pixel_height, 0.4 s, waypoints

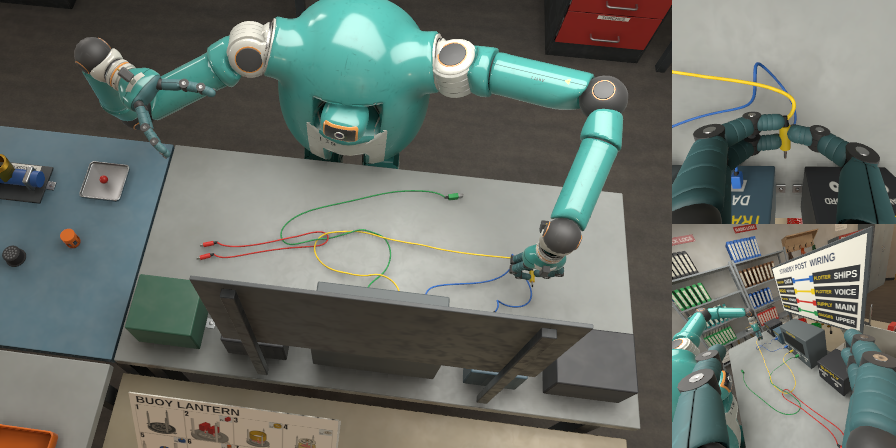R -300 1027 732, 81 14 -57, -59 22 -78, 126, tips 0 -75 146, 12 74 147, -12 74 147. L 447 1393 556, 1 100 5, 99 0 -17, 3, tips 0 12 129, 12 -8 131, -12 -9 131. Base. Camera 1469, -1 90 44, 100 1 0

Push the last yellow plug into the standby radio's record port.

R184119442 L530273076500500500497t500485490i500512492m500512493 B511556498
